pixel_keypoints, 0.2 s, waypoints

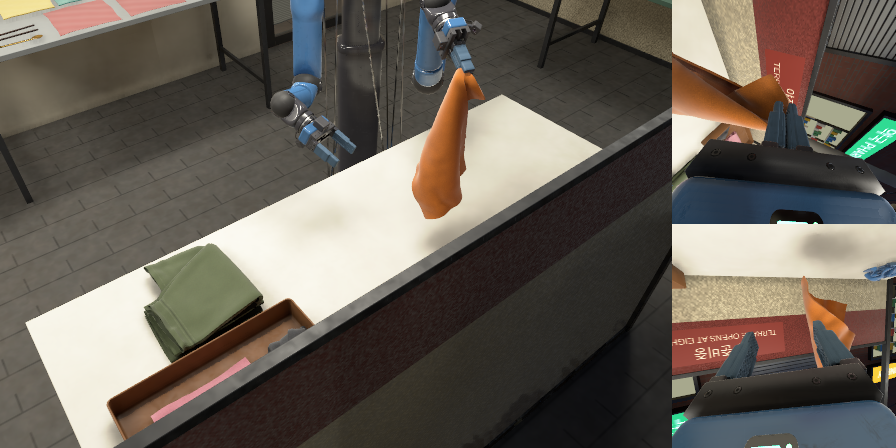R 18 -194 1600, 75 65 -12, 55 -51 66, 78. L 321 -379 1406, 29 89 -34, 13 -39 -91, 6. Base. Camera 1246, 0 -72 -69

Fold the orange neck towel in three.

R474354502495407500517379500 L608207495627256490624270495 B500500500
